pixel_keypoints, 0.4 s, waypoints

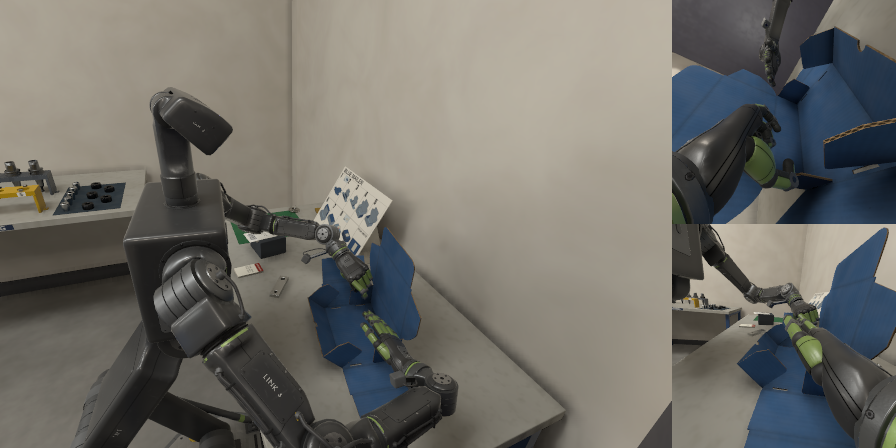R 69 329 885, -68 40 62, 0 -84 54, 30, tips 55 104 74, 27 144 96, 4 153 102, -18 145 97, -40 123 85. L 79 224 1101, 43 85 30, -34 -15 93, 29, tips 16 -16 107, 16 -78 107, 6 -43 74, -10 -40 66, -22 -39 60. Base. Camera 1569, 5 -89 -45

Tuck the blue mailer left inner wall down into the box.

R563697519526724514525689518t501500500i500500500m500499500r500500500l500501500 L508559502521601505528611498t501500500i499500501m500500500r500500500l500500500
